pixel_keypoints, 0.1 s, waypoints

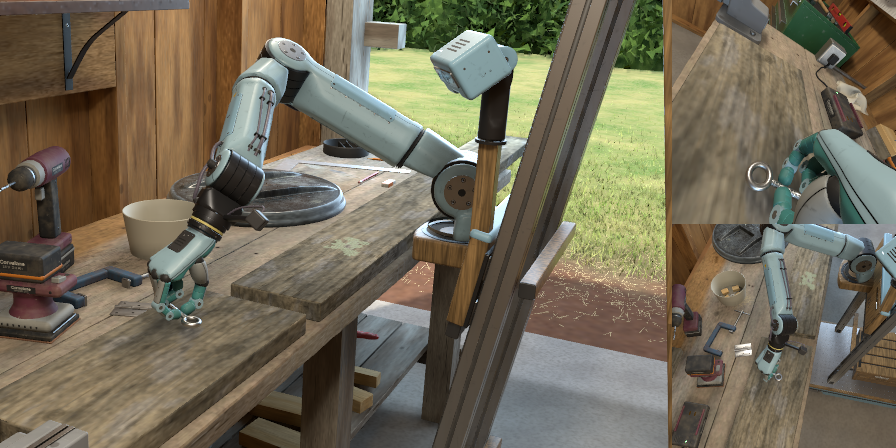R -247 147 1304, -5 95 30, -75 16 -64, 0, tips 18 38 106, 21 55 107, 7 45 62, -10 43 56, -22 42 51. Camera 595, 5 -96 -29

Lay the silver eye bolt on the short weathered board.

R340556482347662484333667481t501507496i499493496m500500501r500500500l500500500
